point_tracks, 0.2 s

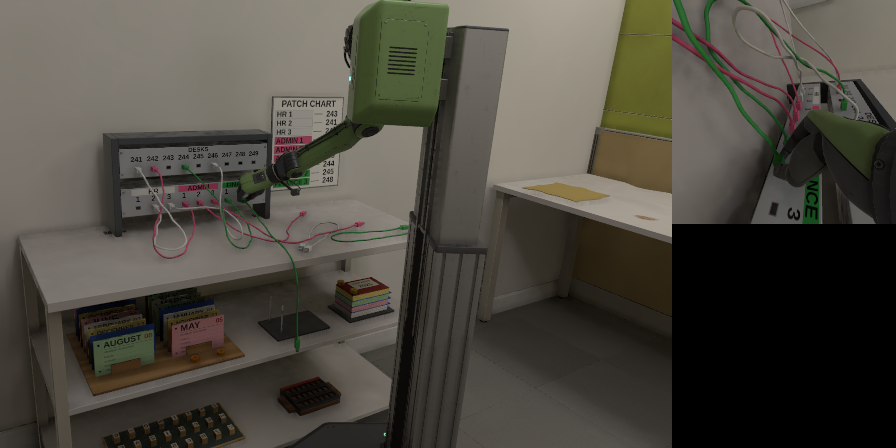R -305 -83 1909, -45 42 79, -85 8 -53, 2, tips 16 35 124, 16 59 125, 7 45 63, -10 43 55. Base. Camera 1352, 7 -95 -30
0: (255.4, 180.4, 1.815)
1: (246.1, 197.7, 1.915)
2: (240.0, 198.1, 1.904)
3: (0.016, 0.035, 0.124)
4: (0.016, 0.059, 0.125)
5: (0.007, 0.045, 0.063)
6: (-0.010, 0.043, 0.055)
base: (0.000, 0.000, 0.000)

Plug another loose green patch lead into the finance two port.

0: (254.5, 180.7, 1.819)
1: (245.1, 197.7, 1.919)
2: (239.5, 198.0, 1.908)
3: (0.020, 0.069, 0.107)
4: (0.023, 0.025, 0.107)
5: (0.007, 0.045, 0.062)
6: (-0.010, 0.043, 0.056)
